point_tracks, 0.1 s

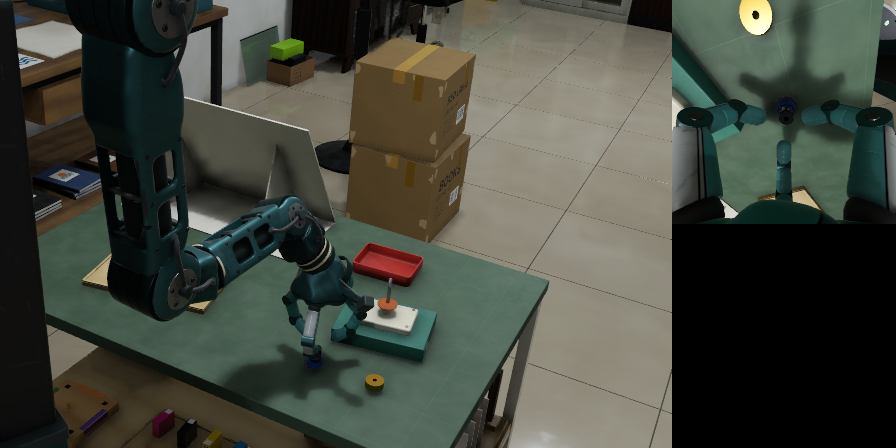R -30 191 1386, -7 88 47, -96 7 -28, 45, tips 0 -31 137, 27 15 137, -26 15 137. Base. Camera 871, 7 -88 -47
0: (321.3, 278.0, 1.330)
1: (335.7, 338.9, 1.395)
2: (297.2, 343.4, 1.377)
3: (0.000, -0.031, 0.137)
4: (0.027, 0.015, 0.137)
5: (-0.026, 0.015, 0.137)
base: (0.000, 0.000, 0.000)

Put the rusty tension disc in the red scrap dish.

0: (336.9, 252.3, 1.329)
1: (350.4, 314.6, 1.395)
2: (312.0, 318.6, 1.377)
5: (-0.026, 0.016, 0.137)
